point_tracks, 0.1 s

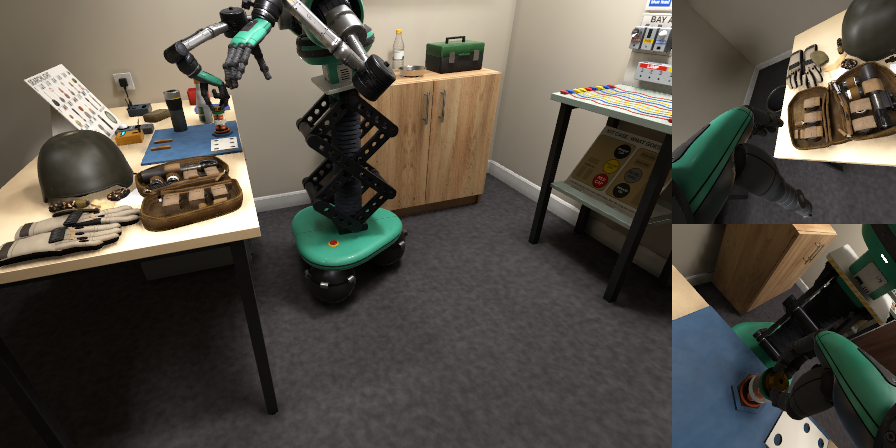R -445 -440 1458, 5 86 50, 85 -30 44, 19, tips 15 29 124, 24 63 125, 6 63 125, -10 41 62, -21 40 56. L -220 -367 989, 5 87 50, 69 -39 61, 96, tips 15 12 123, 21 -106 124, 4 -106 125, -12 -107 122, -28 -104 102. Base. Camera 1207, -5 -86 -51
0: (209.0, 71.0, 1.398)
1: (210.6, 105.9, 1.450)
2: (220.8, 104.2, 1.467)
3: (0.015, 0.029, 0.124)
4: (0.024, 0.063, 0.125)
5: (0.006, 0.063, 0.125)
6: (-0.010, 0.041, 0.062)
7: (-0.021, 0.040, 0.056)
10: (240.0, 25.0, 0.929)
11: (266.3, 74.3, 1.025)
12: (228.6, 81.9, 0.953)
13: (0.015, 0.012, 0.123)
14: (0.021, -0.106, 0.124)
15: (0.004, -0.106, 0.125)
16: (-0.012, -0.107, 0.122)
17: (-0.028, -0.104, 0.102)
base: (0.000, 0.000, 0.000)

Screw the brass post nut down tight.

0: (209.2, 70.7, 1.399)
1: (212.7, 104.9, 1.460)
2: (219.1, 104.5, 1.460)
3: (0.017, 0.041, 0.121)
4: (0.023, 0.057, 0.123)
5: (0.006, 0.057, 0.123)
6: (-0.010, 0.041, 0.060)
7: (-0.021, 0.040, 0.054)
10: (239.9, 24.9, 0.930)
11: (266.3, 74.2, 1.025)
12: (228.5, 81.8, 0.954)
